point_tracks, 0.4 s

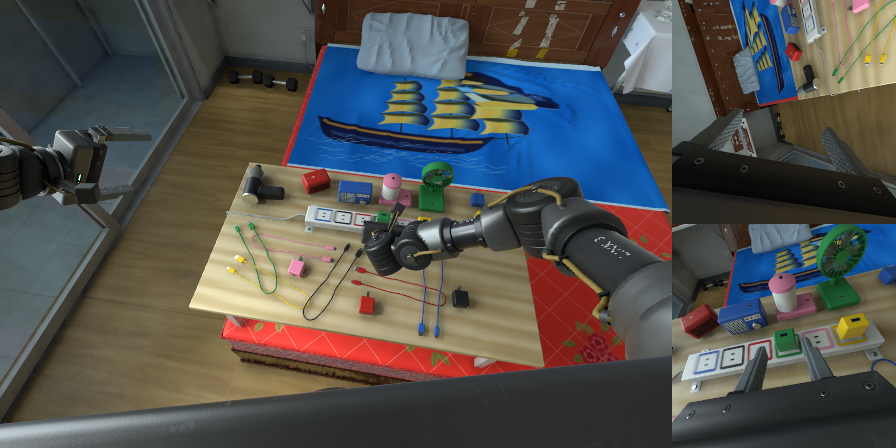R 133 -7 897, 13 -34 93, 99 13 -9, 47. L -374 -111 598, 37 -24 90, -52 75 42, 110. Base. Head -5 57. Camera 1612, 0 -55 -84
0: (383.5, 237.3, 0.786)
1: (371.1, 219.0, 0.901)
2: (395.3, 222.2, 0.894)
10: (58.1, 168.8, 0.491)
11: (123.4, 190.6, 0.625)
12: (141.7, 132.4, 0.571)
base: (0.000, 0.000, 0.000)
head: (-0.092, 0.991)

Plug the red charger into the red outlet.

0: (383.0, 242.3, 0.773)
1: (369.0, 223.3, 0.888)
2: (396.1, 227.0, 0.882)
10: (58.3, 168.8, 0.491)
11: (123.5, 190.6, 0.625)
12: (141.8, 132.4, 0.571)
